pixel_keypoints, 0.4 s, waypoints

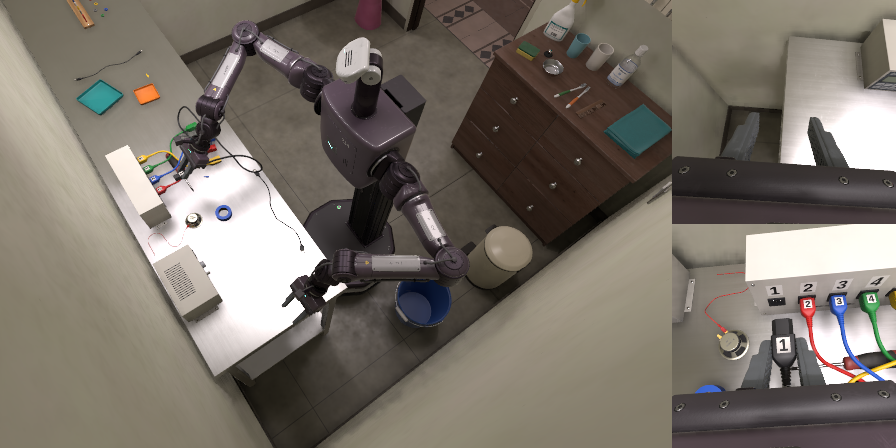R -559 -188 1590, -58 65 49, -58 -75 31, 25. L -138 273 1348, -57 64 51, -58 -76 31, 52. Base. Camera 2400, 6 -42 -91

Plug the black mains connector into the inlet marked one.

R354414529344451533342445528 L476597500 B500500500
